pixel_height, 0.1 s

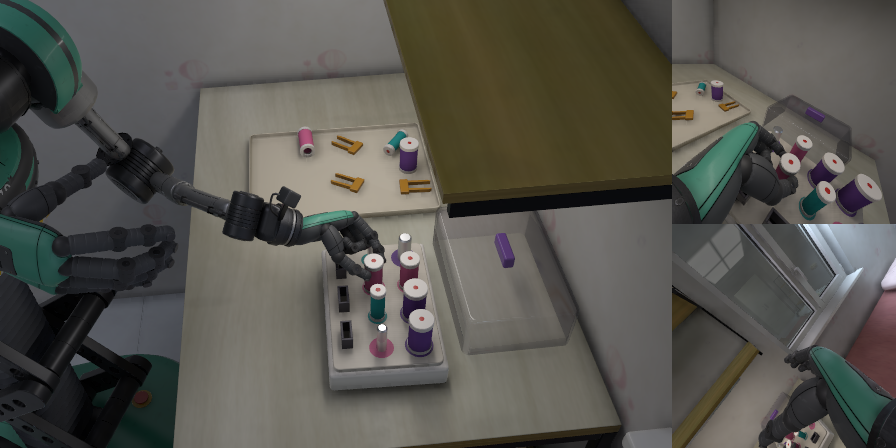R -207 440 465, 72 16 67, 67 10 -74, 96, tips 15 -12 123, 21 106 124, 4 106 125, -13 107 122, -28 104 102. L 35 839 734, 66 58 -48, -58 0 -81, 16, tips 15 -24 124, 15 -65 126, 7 -45 63, -10 -43 56, -22 -42 51. Base. Camera 946, -2 71 70, 100 3 0

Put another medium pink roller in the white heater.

R126202506500500500500 L372263107500500500499t500501500i500500500m500500500r500500500l500500500 B500500500
